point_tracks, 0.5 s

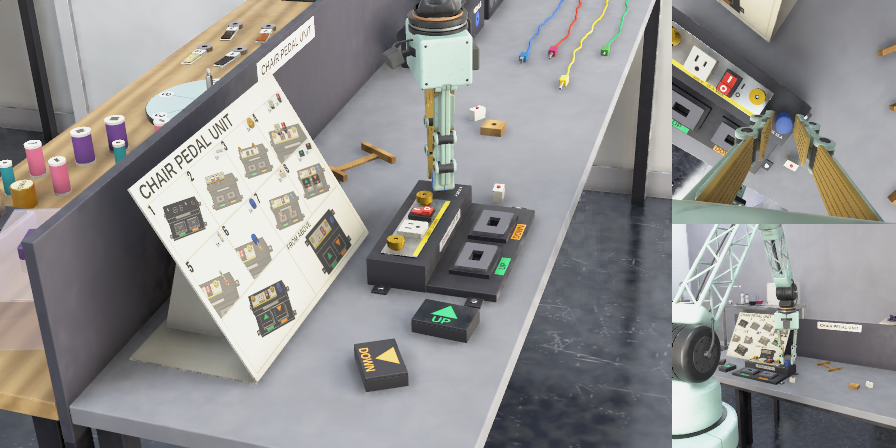R 168 -88 1809, 6 88 47, -13 -46 88, 35. Camera 864, -6 -88 -47
0: (438.2, 99.3, 1.752)
1: (442.9, 175.8, 1.784)
2: (435.8, 161.5, 1.833)

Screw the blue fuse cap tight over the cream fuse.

0: (438.3, 99.3, 1.752)
1: (451.6, 173.7, 1.789)
2: (427.3, 163.6, 1.828)
